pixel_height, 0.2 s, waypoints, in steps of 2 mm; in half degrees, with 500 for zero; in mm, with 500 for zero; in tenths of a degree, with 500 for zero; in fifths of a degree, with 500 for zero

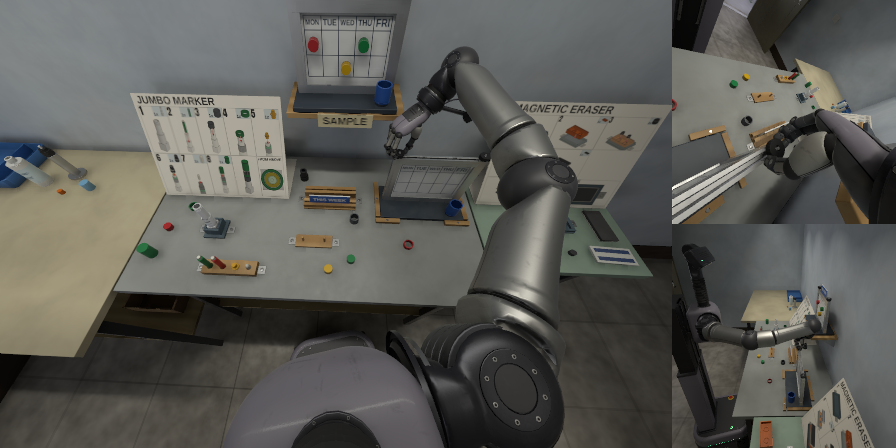R 164 404 460, -1 100 0, -93 -1 -37, 20, tips 13 22 104, 20 55 105, 6 54 105, -8 34 54. Base. Head -12 59. Camera 1410, 0 86 51, 100 0 0

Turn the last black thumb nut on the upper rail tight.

R398151503500545499485t500508498i500496499m500497498r500500498 B500500500
